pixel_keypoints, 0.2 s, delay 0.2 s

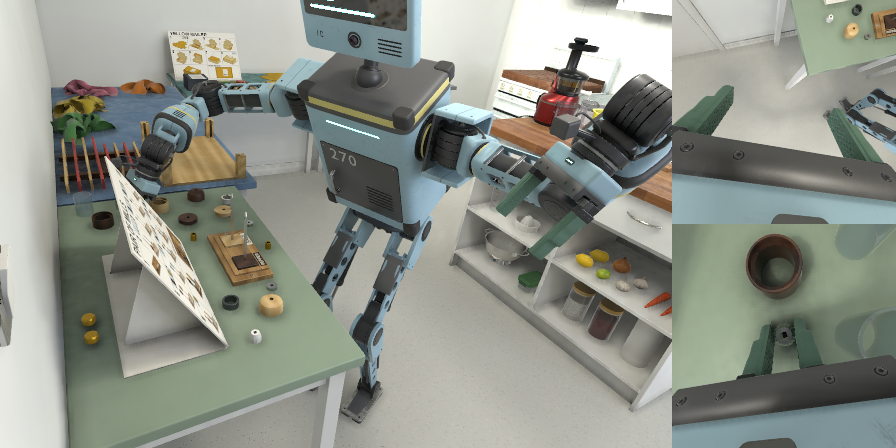R -595 -26 1277, -45 88 12, -68 -43 59, 24. L 269 4 646, -60 71 37, -6 -50 87, 110. Base. Camera 678, 11 -87 -49

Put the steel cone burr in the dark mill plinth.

R323413467306473474303468464
